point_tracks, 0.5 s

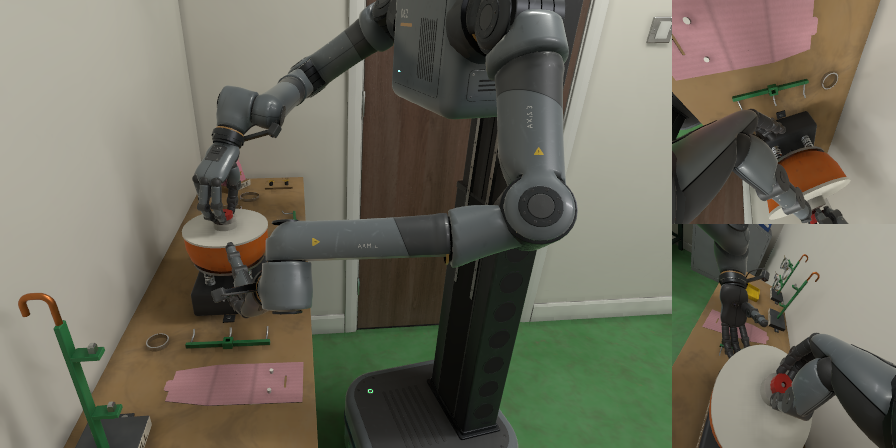R -228 -25 886, 0 89 45, -38 41 -83, 25, tips 17 25 123, 25 67 124, 6 68 124, -13 40 59. L -189 96 811, -53 -46 71, 1 -84 -54, 96, tips 17 13 122, 29 -106 123, 6 -107 125, -18 -107 121. Base. Camera 579, 0 -90 -44
0: (216.5, 154.4, 0.833)
1: (230.1, 206.6, 0.905)
2: (216.8, 215.3, 0.868)
3: (0.017, 0.025, 0.123)
4: (0.025, 0.067, 0.124)
5: (0.006, 0.068, 0.124)
6: (-0.013, 0.040, 0.059)
10: (260.5, 313.2, 0.726)
11: (230.5, 249.2, 0.780)
12: (237.6, 297.5, 0.842)
13: (0.017, 0.013, 0.122)
14: (0.029, -0.106, 0.123)
15: (0.006, -0.107, 0.125)
16: (-0.018, -0.107, 0.121)
base: (0.000, 0.000, 0.000)

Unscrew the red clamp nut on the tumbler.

0: (215.6, 153.9, 0.833)
1: (220.2, 207.8, 0.898)
2: (225.7, 213.0, 0.875)
3: (0.019, 0.050, 0.115)
4: (0.024, 0.054, 0.121)
5: (0.006, 0.056, 0.120)
6: (-0.013, 0.041, 0.057)
10: (260.5, 313.4, 0.726)
11: (230.4, 249.4, 0.779)
12: (237.6, 297.6, 0.842)
